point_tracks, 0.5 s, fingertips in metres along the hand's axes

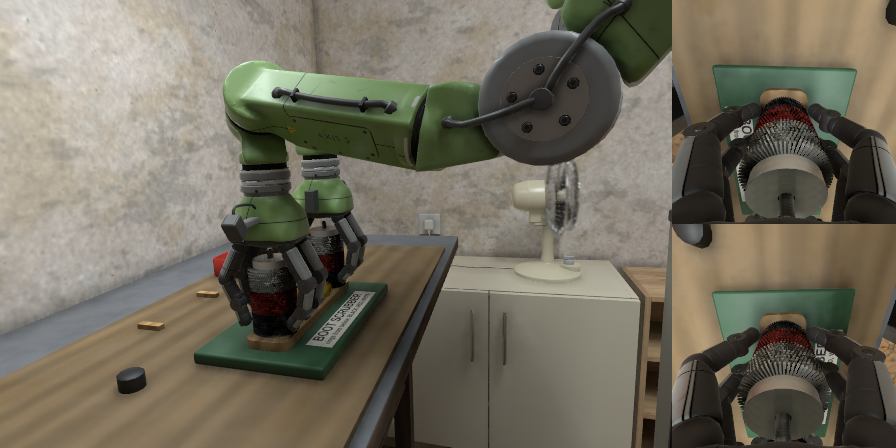R -15 74 735, 6 98 19, 94 1 -34, 49, tips 19 -33 146, 18 32 146, -18 32 146, -18 -32 146. L -75 110 570, 5 98 18, -94 -2 34, 49, tips 19 32 146, 18 -32 146, -18 -32 146, -18 32 146. Base. Camera 267, -6 -98 -18
0: (321.3, 194.9, 0.712)
1: (306.3, 268.0, 0.746)
2: (346.0, 270.0, 0.723)
3 thumb: (0.019, -0.033, 0.146)
4 index: (0.018, 0.032, 0.146)
5 middle: (-0.018, 0.032, 0.146)
6 ring: (-0.018, -0.032, 0.146)
10: (267.5, 216.2, 0.548)
11: (250.6, 308.8, 0.581)
12: (299.8, 313.3, 0.558)
13 thumb: (0.019, 0.032, 0.146)
14 index: (0.018, -0.032, 0.146)
15 middle: (-0.018, -0.032, 0.146)
16 ring: (-0.018, 0.032, 0.146)
base: (0.000, 0.000, 0.000)

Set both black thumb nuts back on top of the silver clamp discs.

0: (318.1, 153.4, 0.702)
1: (299.4, 229.6, 0.738)
2: (348.1, 230.1, 0.709)
3 thumb: (0.018, -0.040, 0.147)
4 index: (0.018, 0.039, 0.147)
5 middle: (-0.018, 0.039, 0.147)
6 ring: (-0.018, -0.039, 0.146)
10: (259.7, 155.9, 0.535)
11: (239.0, 254.3, 0.570)
12: (300.0, 256.1, 0.542)
13 thumb: (0.018, 0.040, 0.146)
14 index: (0.018, -0.039, 0.147)
15 middle: (-0.018, -0.039, 0.147)
16 ring: (-0.018, 0.040, 0.146)
